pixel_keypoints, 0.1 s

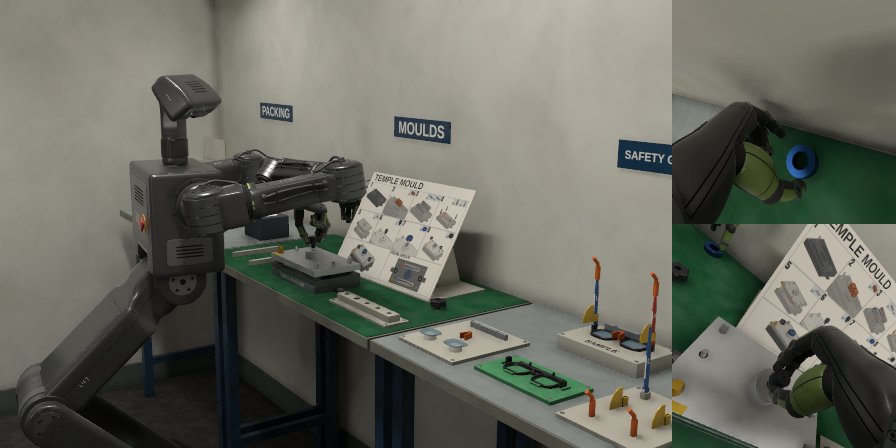R -63 38 2190, 10 96 24, 85 -21 48, 16, tips 14 31 124, 23 62 125, 7 62 125, -11 43 56, -22 42 51. L 65 26 2574, 1 98 20, -19 20 -96, 39, tips 15 -9 124, 15 -84 125, 6 -43 75, -10 -40 66, -21 -39 60. Base. Camera 600, -1 -98 -20

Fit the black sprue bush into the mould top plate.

R472457500473523502480520498t502518495i499489497m500493497r500500500l501499500 L519455500518514502521508498t500500500i500500500m500500500r500500500l500500500 B500500500
